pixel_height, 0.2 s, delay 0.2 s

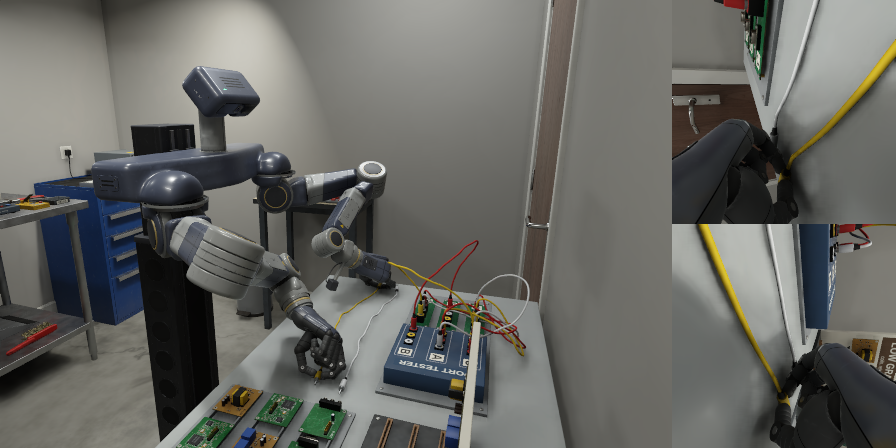R -38 505 735, -15 72 -68, 98 1 -21, 0, tips 17 37 106, 19 59 108, 6 44 67, -10 40 60, -20 38 54. L 128 505 1191, 22 72 65, -94 0 33, 0, tips 17 -36 106, 19 -58 108, 7 -45 63, -10 -43 56, -21 -38 53. Base. Camera 508, 0 26 97, 100 0 0

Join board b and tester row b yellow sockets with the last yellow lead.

R317362038515501496501t504524481i506475480m500500500r500500500l500500500 L379275038487503508501t504475480i506526479m500500500r500500500l501500500 B500500500
